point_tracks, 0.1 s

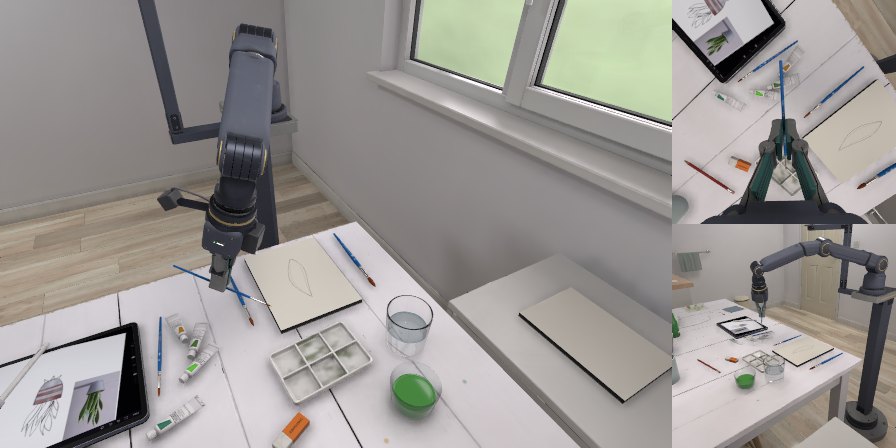R -185 89 621, -30 75 59, 19 -56 81, 3. Camera 600, 1 -82 -57
0: (229.5, 221.9, 0.550)
1: (216.2, 283.3, 0.611)
2: (222.3, 273.7, 0.630)

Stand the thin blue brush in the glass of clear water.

0: (248.3, 216.1, 0.553)
1: (228.8, 278.2, 0.610)
2: (232.1, 269.7, 0.626)
